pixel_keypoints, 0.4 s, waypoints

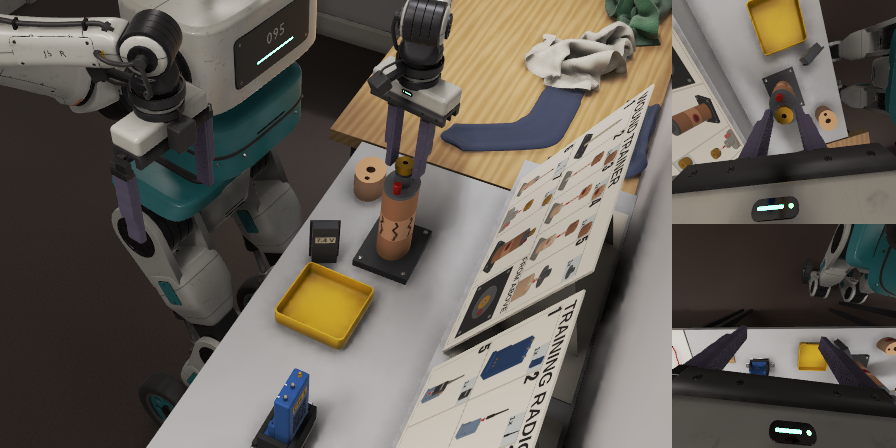R -226 -29 1132, -5 70 72, 56 -58 60, 128. L 111 -98 1309, -4 70 71, -79 -46 40, 40. Base. Camera 1071, 5 -70 -72

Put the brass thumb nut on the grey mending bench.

R328367500 L576319500567390507569427494 B500500500
